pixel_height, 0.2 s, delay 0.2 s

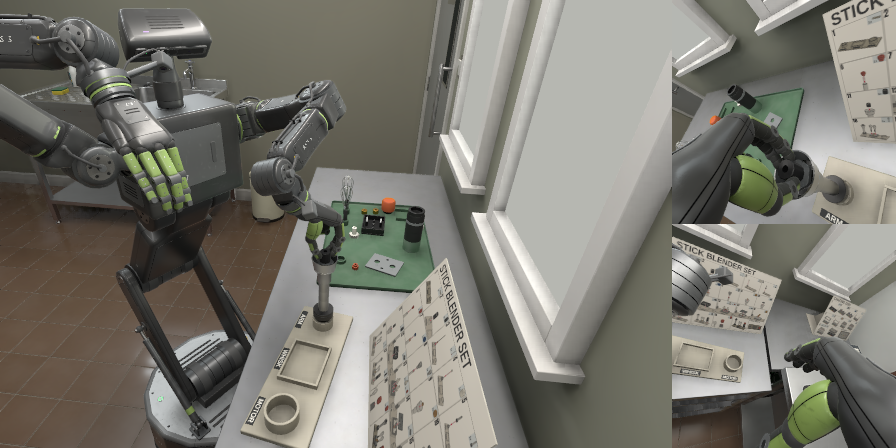R -265 279 564, 0 100 0, 78 0 -63, 96, tips 15 -12 123, 21 106 124, 4 106 125, -13 107 122, -28 104 102. L -9 493 711, 0 100 0, -84 0 -54, 16, tips 16 -32 123, 23 -64 125, 6 -63 124, -10 -40 60, -21 -40 54. Base. Camera 721, 2 51 86, 100 -3 0

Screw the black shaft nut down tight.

R162188443500500500500 L323252224500584501485t500489497i500507499m501505499r500499496l500499497 B500500500
